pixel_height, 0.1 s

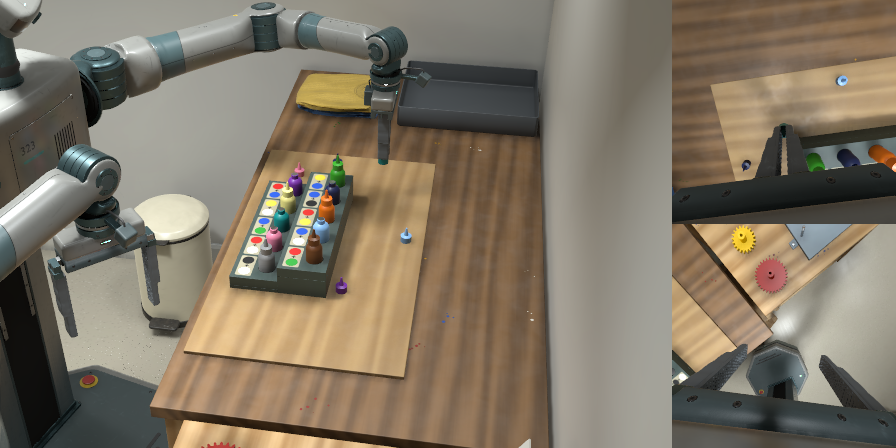R -351 962 1127, 0 100 0, -83 0 -56, 128. L 114 1073 1815, 1 100 0, -16 1 -99, 8. Base. Camera 1211, 0 57 82, 100 0 0

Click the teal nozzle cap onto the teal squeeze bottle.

R112310248500500500500 L359151162500500501499 B500500500
